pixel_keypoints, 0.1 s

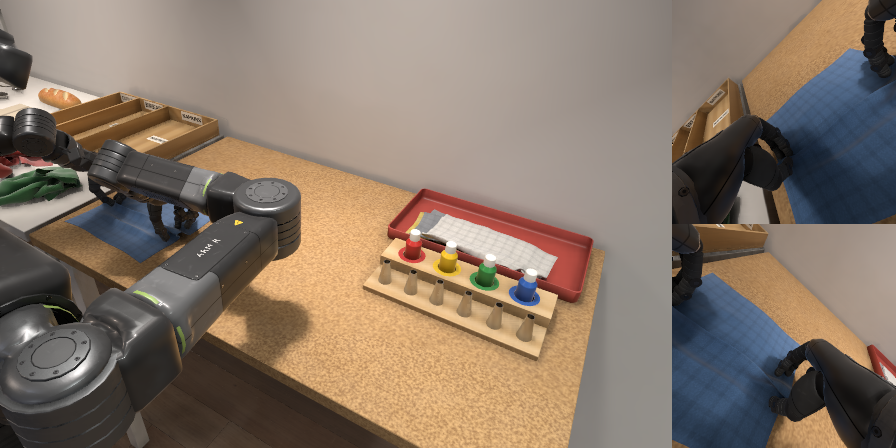R -335 8 974, -2 82 57, 48 -49 73, 33, tips 15 18 125, 24 62 126, 6 72 125, -10 40 66, -21 39 60. L -506 -53 1064, -3 83 56, -60 43 -67, 1, tips 16 -40 120, 22 -53 122, 6 -58 121, -10 -40 63, -21 -39 57. Base. Camera 1380, 3 -83 -56

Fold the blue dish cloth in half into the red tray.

R329432502336511514343504489t503531491i497485494m499487496r500500497l500500497 L266392501277465503282462499t502486494i499509498m500505499r500500497l501500498 B500500500
